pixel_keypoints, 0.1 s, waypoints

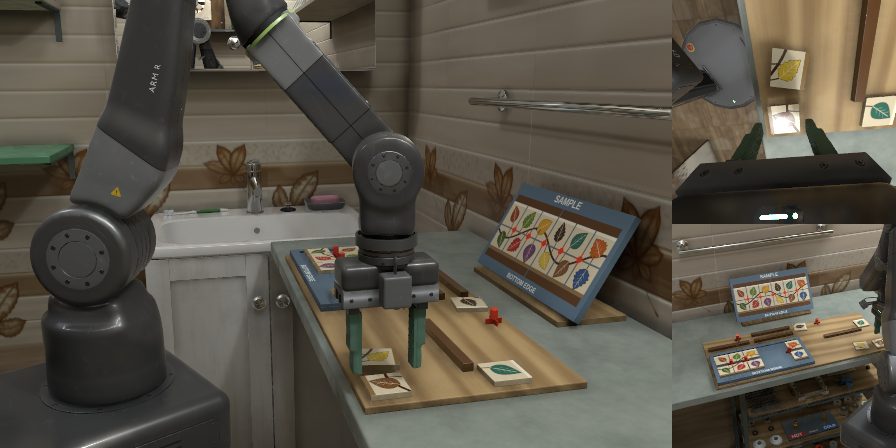R 58 157 739, 1 98 22, 98 -6 20, 60. Base. Camera 1215, -1 -98 -22

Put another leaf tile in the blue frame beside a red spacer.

R549551501515704501581693501 B500500500
